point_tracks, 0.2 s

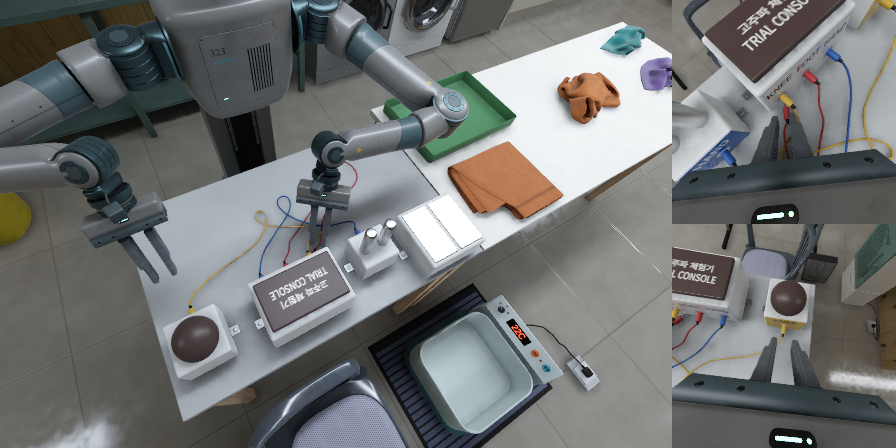R -368 103 684, 17 79 59, -87 40 -29, 26. L -50 45 876, -14 84 52, -99 -16 0, 19. Camera 849, 8 -47 -88
0: (131.9, 226.9, 0.613)
1: (173.2, 266.4, 0.690)
2: (151.0, 276.0, 0.677)
10: (321.7, 201.0, 0.813)
11: (309.6, 238.5, 0.876)
12: (323.8, 240.8, 0.876)

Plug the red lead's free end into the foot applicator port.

0: (131.9, 227.0, 0.613)
1: (173.2, 266.5, 0.691)
2: (151.0, 276.1, 0.677)
10: (322.4, 201.2, 0.813)
11: (310.2, 238.6, 0.876)
12: (324.4, 240.9, 0.876)
